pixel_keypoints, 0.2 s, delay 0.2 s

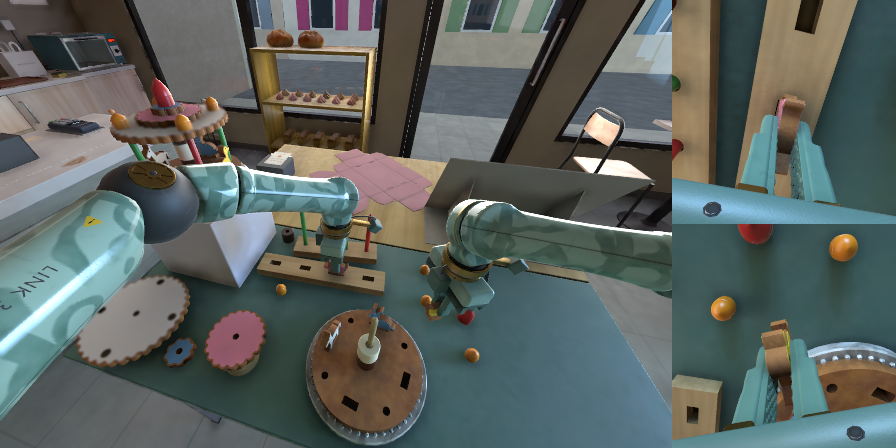R 208 163 477, 0 75 66, 21 64 -74, 11. L 1 104 607, 0 75 66, -21 65 -74, 11. Base. Head 0 41. Camera 536, 0 -75 -66

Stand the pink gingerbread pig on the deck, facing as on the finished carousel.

R617582452593630455602647465 L498491450497553461500542453 B500500500
